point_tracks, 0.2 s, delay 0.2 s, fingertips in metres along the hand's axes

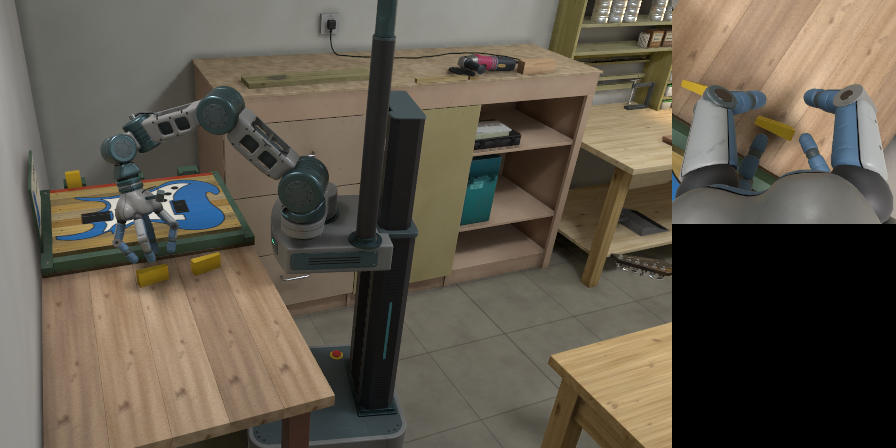R -457 68 1544, 25 95 21, -95 28 -14, 71, tips 0 -44 157, 48 0 158, 0 46 157, -48 0 158. Base. Camera 1770, 6 -87 -49
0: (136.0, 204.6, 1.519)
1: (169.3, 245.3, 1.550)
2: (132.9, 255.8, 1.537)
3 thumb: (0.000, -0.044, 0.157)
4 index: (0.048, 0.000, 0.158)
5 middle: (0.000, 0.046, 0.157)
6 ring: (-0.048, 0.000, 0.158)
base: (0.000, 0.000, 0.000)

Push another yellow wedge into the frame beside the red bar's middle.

0: (133.9, 205.6, 1.503)
1: (161.9, 245.5, 1.559)
2: (134.9, 254.9, 1.533)
3 thumb: (0.000, -0.034, 0.157)
4 index: (0.035, 0.000, 0.158)
5 middle: (0.000, 0.034, 0.157)
6 ring: (-0.034, 0.000, 0.158)
